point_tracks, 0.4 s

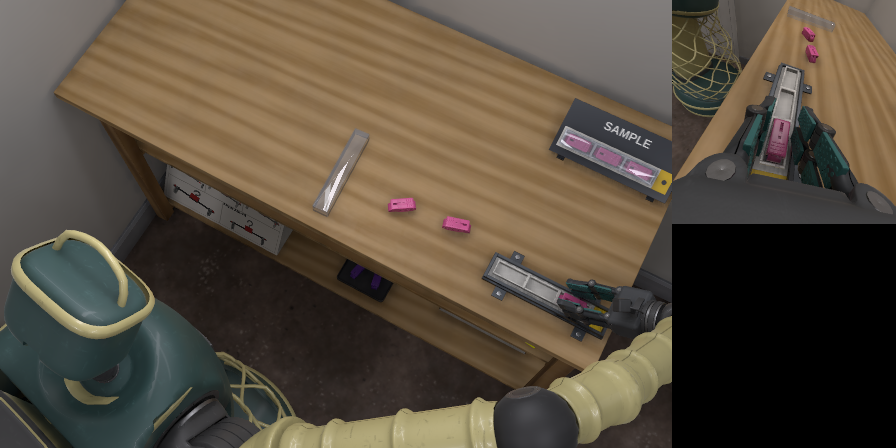R 459 144 1561, -70 -16 70, 49 -82 31, 32. Camera 1567, -3 -37 -93
0: (633.4, 312.6, 1.478)
1: (568.2, 309.6, 1.553)
2: (579.1, 286.6, 1.569)

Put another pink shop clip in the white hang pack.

0: (630.6, 310.0, 1.471)
1: (562.8, 311.3, 1.544)
2: (579.2, 278.4, 1.567)
